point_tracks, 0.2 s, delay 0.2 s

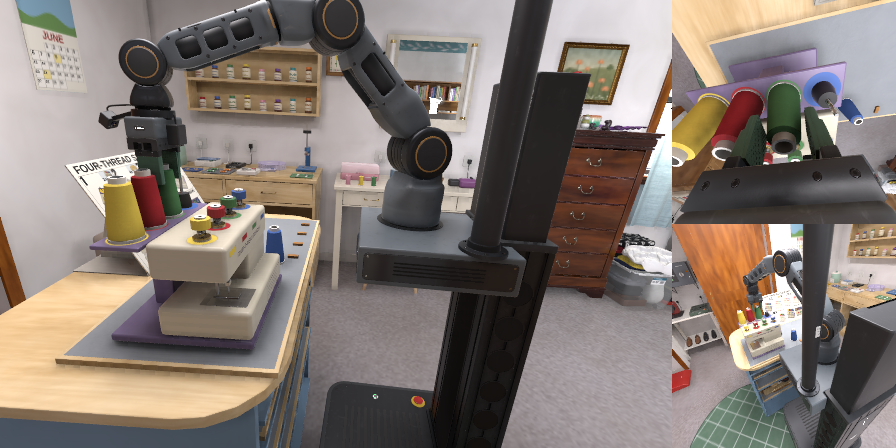R -329 -94 611, -5 94 33, 4 -33 94, 49. Base. Camera 406, 5 -94 -33
0: (152.2, 106.2, 0.571)
1: (150.6, 177.0, 0.578)
2: (170.4, 170.4, 0.643)
base: (0.000, 0.000, 0.000)

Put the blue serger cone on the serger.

0: (150.6, 91.3, 0.563)
1: (149.0, 163.3, 0.571)
2: (169.2, 157.9, 0.635)
